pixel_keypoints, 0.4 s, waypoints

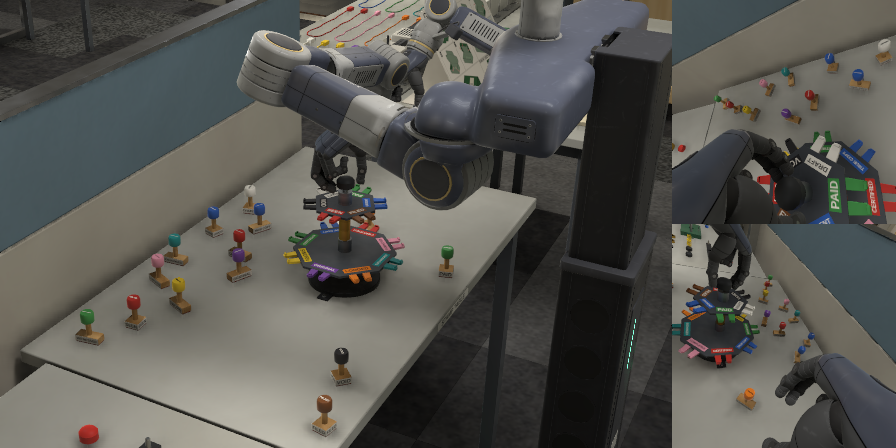R 139 -222 2077, 8 97 24, -93 16 -34, 42, tips 15 18 124, 23 76 126, 6 75 126, -10 40 66, -21 39 60. L 17 -79 1838, 22 85 47, 97 -22 -5, 38, tips 15 -20 125, 24 -73 125, 7 -73 125, -10 -40 66, -22 -39 60. Base. Camera 1005, 1 -88 -47

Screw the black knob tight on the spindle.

R561253500580337500551342499t500499500i500500500m500500500l500500500 L496349495521426504496442495t500500500m500501500r500500500l501499500 B500500500
